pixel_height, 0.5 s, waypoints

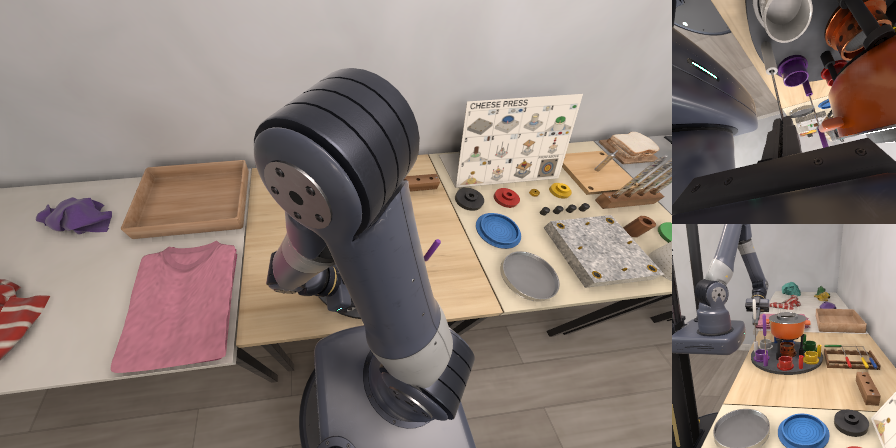R 82 597 239, 76 64 9, -12 0 99, 2. Base. Head -7 54. Camera 764, 0 81 58, 100 0 0

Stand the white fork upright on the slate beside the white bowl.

R369293141500500500498 B500500500
